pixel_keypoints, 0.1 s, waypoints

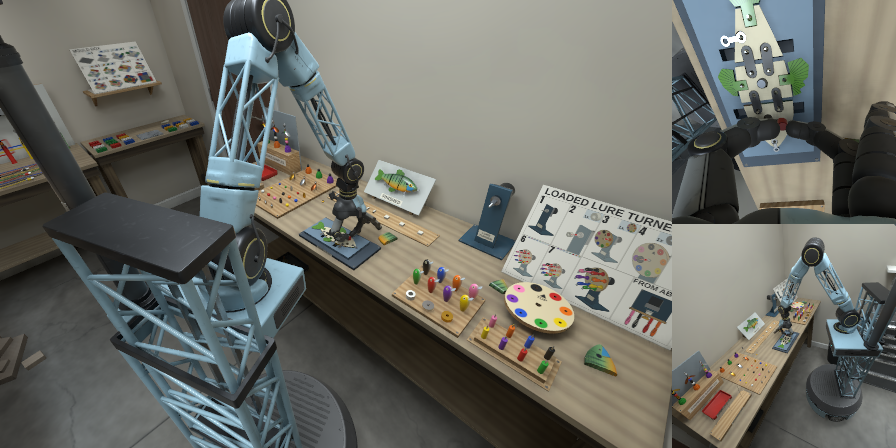R 49 47 1181, 5 82 58, 81 -37 45, 6, tips 0 -17 158, 30 116 164, 0 12 160, -30 119 162. Base. Camera 773, -4 -81 -59

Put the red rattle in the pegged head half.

R512478502510520504514517500t500502499i500505496m500497499r500500500 B500500500
